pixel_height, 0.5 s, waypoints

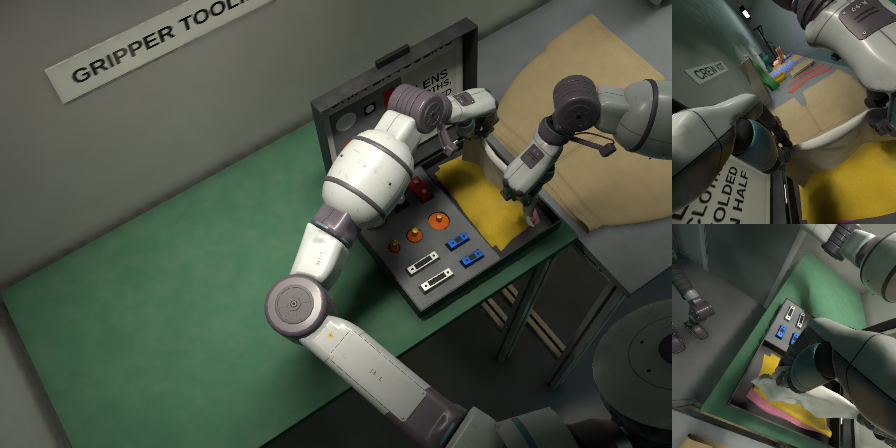R 348 1358 826, 14 99 10, -84 17 -51, 0, tips 20 49 154, 30 64 155, 6 62 155. L 256 1329 974, 21 97 14, -79 25 -56, 0, tips 21 -51 151, 31 -67 154, 6 -65 152. Base. Camera 1490, -4 87 49, 100 4 0

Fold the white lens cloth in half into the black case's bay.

R536186146500500500500t504527490i499483492m501491495 L487122176t502484494i498512495m500502499 B500500500
